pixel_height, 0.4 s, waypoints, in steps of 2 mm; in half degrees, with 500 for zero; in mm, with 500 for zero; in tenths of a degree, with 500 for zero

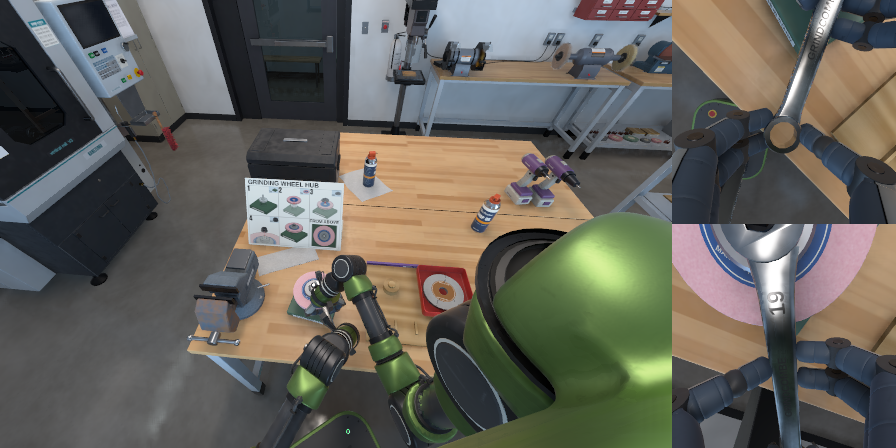R -35 813 353, -3 100 1, 92 2 39, 15, tips 0 -17 129, 12 16 130, -12 16 130. L 8 796 254, -9 96 27, 79 -9 61, 20, tips 0 19 145, 12 -18 146, -12 -19 147. Base. Camera 1836, 0 74 68, 100 0 0

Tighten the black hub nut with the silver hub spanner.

R323311512500505500485t500506497i500495498m500497499 L335342519500505500485t500485495i500512496m500512496
